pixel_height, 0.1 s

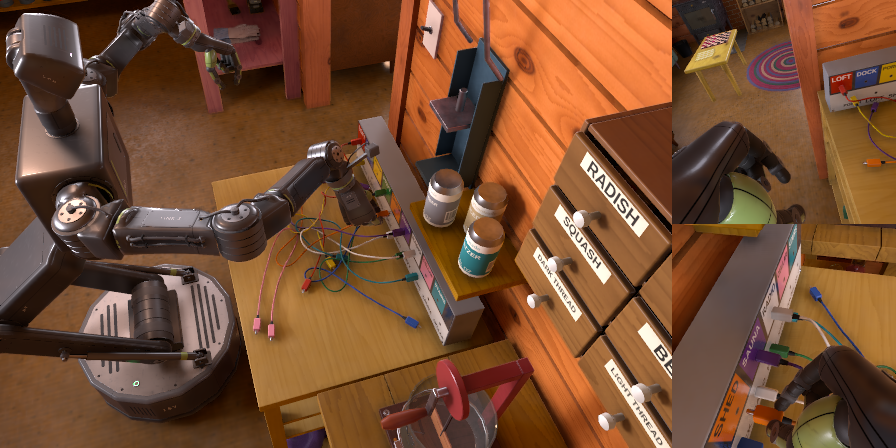R 114 1017 843, 47 78 41, 23 34 -91, 1, tips 15 36 124, 16 59 125, 7 45 62, -10 43 56, -22 42 51. L -273 872 1169, 19 93 -33, -86 0 -51, 12, tips 15 -27 124, 15 -66 125, 6 -43 74, -10 -40 66, -21 -40 59. Base. Camera 1125, 1 78 62, 100 -1 0

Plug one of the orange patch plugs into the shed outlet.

R378211108500502500499t505527488i505472487m500500501r500499500l500500500 L228081253500500500499t500501500i500500500m500500500r500500500l500500500 B500500500
